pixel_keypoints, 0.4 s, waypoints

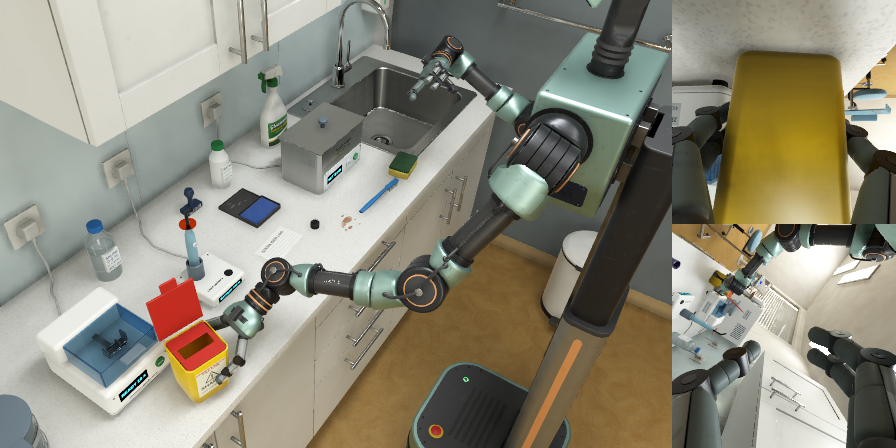R 219 -339 1528, -40 61 -69, 62 -38 -69, 44, tips 0 -31 145, 12 31 147, -12 30 147. L -273 289 1278, -66 75 -11, 67 52 -53, 87, tips 0 54 146, 12 -50 147, -12 -51 147. Camera 1142, 4 -74 -67

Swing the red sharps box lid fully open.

R598270500575311502595288498t500500501i500500500m500500500 L409637500385725502358680499t500500500i500499501m500499500
